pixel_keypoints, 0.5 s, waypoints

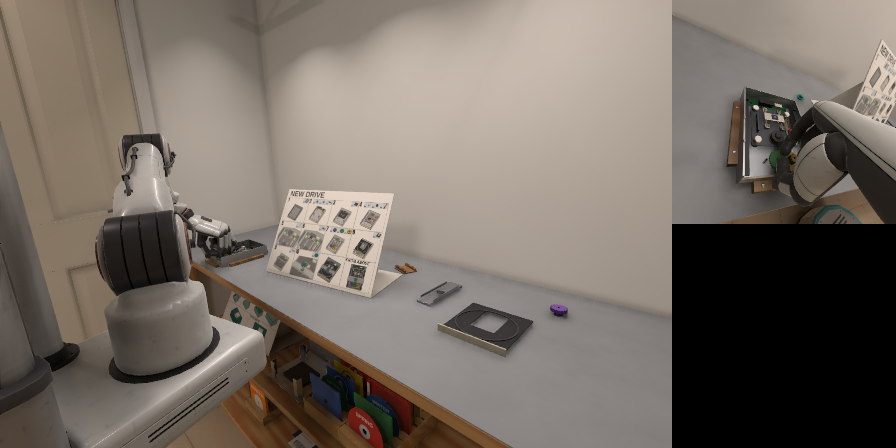R -439 129 1303, 11 94 33, 97 -18 17, 0, tips 24 53 155, 26 78 157, 9 63 92, -15 60 82, -31 59 74. Base. Camera 419, -7 -97 -23

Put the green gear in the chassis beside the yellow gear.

R376507493383550500388548500t501504498i501496498m500499501r500500500l501500500 B500500500
